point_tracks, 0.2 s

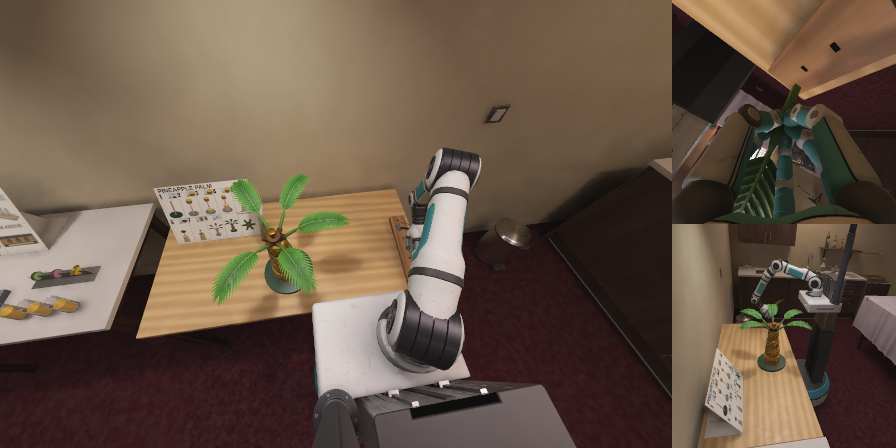R 367 141 990, 8 97 22, 98 -4 -20, 6, tips 0 -11 145, 10 -4 144, 4 7 146, -7 12 147, -17 -6 146. Base. Camera 1788, 0 -55 -83
0: (418.0, 228.6, 0.963)
1: (414.9, 254.9, 0.993)
2: (421.2, 254.8, 0.988)
3: (0.000, -0.011, 0.145)
4: (0.010, -0.004, 0.144)
5: (0.004, 0.007, 0.146)
6: (-0.007, 0.012, 0.147)
7: (-0.017, -0.006, 0.146)
base: (0.000, 0.000, 0.000)

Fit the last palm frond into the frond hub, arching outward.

0: (416.2, 219.5, 0.949)
1: (414.3, 246.1, 0.981)
2: (419.7, 245.6, 0.980)
3: (0.000, 0.004, 0.136)
4: (-0.007, 0.002, 0.133)
5: (-0.007, -0.012, 0.130)
6: (0.005, -0.010, 0.131)
7: (0.003, 0.004, 0.132)
